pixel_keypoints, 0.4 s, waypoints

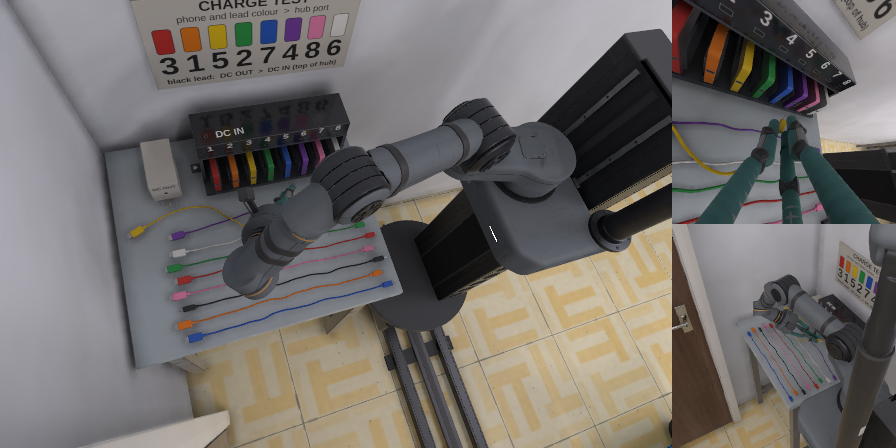R -104 -65 967, 12 -49 86, 29 -81 -51, 15. Base. Camera 960, 17 -38 -91

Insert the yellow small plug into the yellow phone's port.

R434507492433469485432458493 B500500500
